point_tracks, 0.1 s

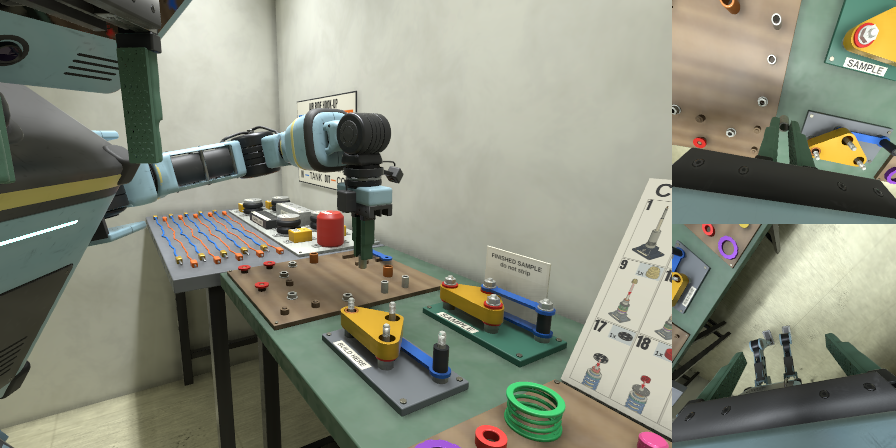R -139 -41 222, 1 98 22, -10 22 -97, 110. L 49 49 732, 1 97 22, 48 19 -86, 14. Base. Camera 317, -1 -98 -22
0: (47.5, -102.9, 0.196)
1: (147.5, 144.5, 0.285)
2: (-33.4, 154.1, 0.159)
10: (362.4, 184.3, 0.705)
11: (367.1, 252.6, 0.717)
12: (357.1, 247.9, 0.747)
base: (0.000, 0.000, 0.000)

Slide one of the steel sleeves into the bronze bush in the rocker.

0: (47.1, -104.0, 0.196)
1: (147.4, 143.9, 0.285)
2: (-33.6, 153.2, 0.159)
10: (357.6, 186.8, 0.656)
11: (360.5, 259.0, 0.673)
12: (354.2, 255.9, 0.691)
